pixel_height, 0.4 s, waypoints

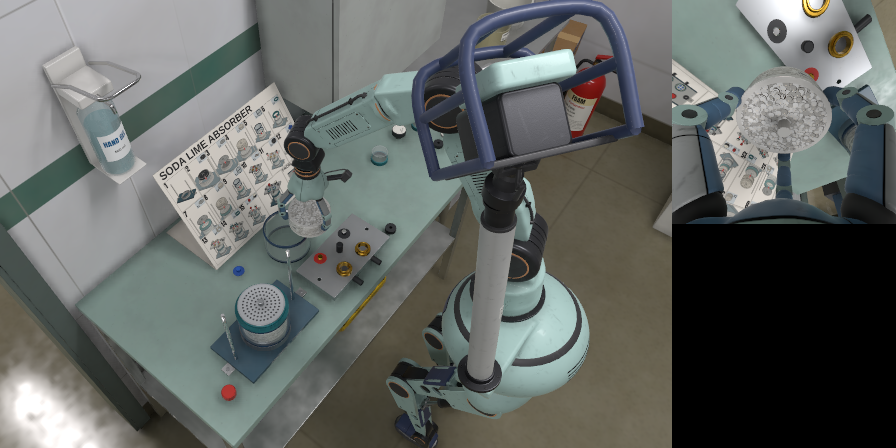R -60 1126 872, 1 100 1, -35 1 -94, 97, tips 0 -56 146, 48 28 147, -50 29 147. Base. Camera 1283, 0 80 60, 100 0 0

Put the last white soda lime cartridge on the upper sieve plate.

R256238187499492500485t500529495i462479490m539480492 B500500500
